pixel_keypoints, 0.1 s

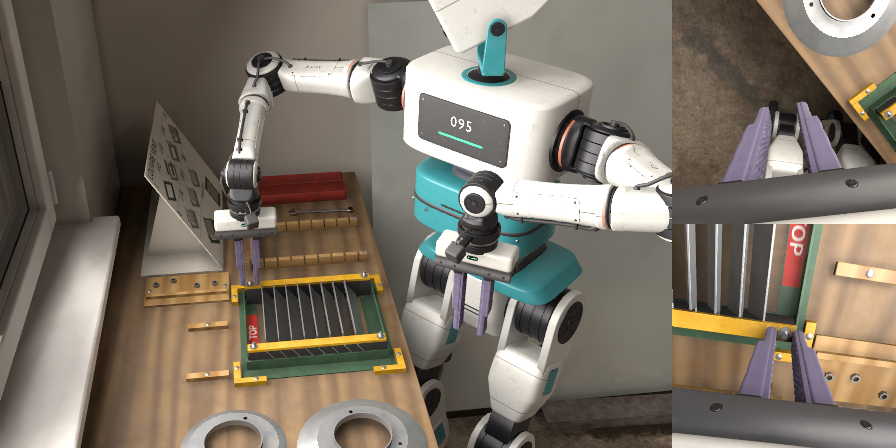R -190 119 1869, 0 85 52, -99 7 -10, 18. L 233 173 1477, 1 85 53, -90 -22 37, 31. Base. Camera 1135, -1 -85 -52

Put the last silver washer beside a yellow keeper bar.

R410510500425578500402580500 B500500500
